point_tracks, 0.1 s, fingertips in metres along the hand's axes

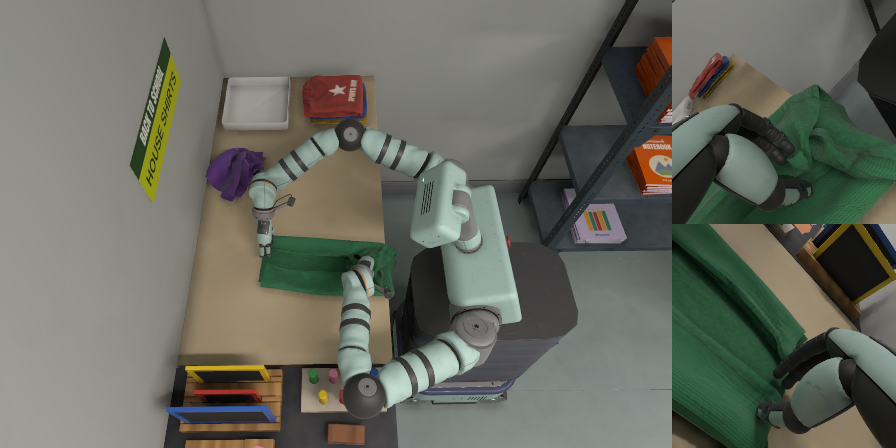R -203 73 1483, 2 52 86, -13 85 -51, 26, tips 13 20 104, 17 59 105, 3 58 105. L 95 148 1416, 9 46 88, -12 88 -45, 28, tips 13 -18 104, 17 -60 105, 4 -57 105. Base. Camera 2129, -1 -52 -86
0: (262.7, 227.0, 1.381)
1: (270.0, 240.4, 1.495)
2: (266.9, 253.7, 1.472)
3 thumb: (0.013, 0.020, 0.104)
4 index: (0.017, 0.059, 0.105)
5 middle: (0.003, 0.058, 0.105)
10: (366.0, 257.2, 1.311)
11: (366.9, 281.5, 1.405)
12: (368.3, 266.1, 1.427)
13 thumb: (0.013, -0.018, 0.104)
14 index: (0.017, -0.060, 0.105)
15 middle: (0.004, -0.057, 0.105)
base: (0.000, 0.000, 0.000)

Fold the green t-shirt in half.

0: (262.7, 226.9, 1.381)
1: (270.0, 240.4, 1.495)
2: (266.9, 253.7, 1.472)
3 thumb: (0.013, 0.020, 0.105)
4 index: (0.018, 0.059, 0.105)
5 middle: (0.003, 0.059, 0.105)
10: (366.0, 257.2, 1.311)
11: (366.9, 281.2, 1.406)
12: (368.3, 266.4, 1.427)
13 thumb: (0.013, -0.020, 0.104)
14 index: (0.017, -0.059, 0.106)
15 middle: (0.004, -0.058, 0.105)
